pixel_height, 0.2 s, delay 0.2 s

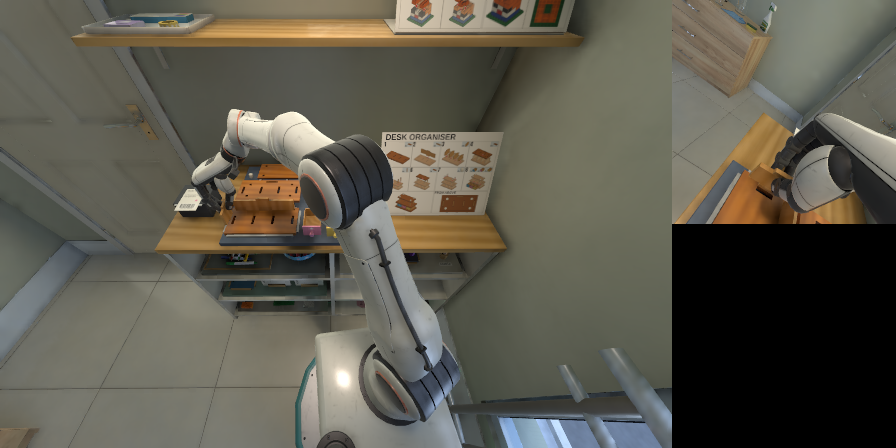R -375 536 528, -4 100 -1, -100 -4 -1, 2, tips 21 53 176, 34 76 178, 9 77 178, -14 60 79, -31 59 72. Base. Camera 655, 0 77 64, 100 0 0

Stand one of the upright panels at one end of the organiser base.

R224208103500500501498t503529489i496486494m499487493r500500500l501500500 B500500500
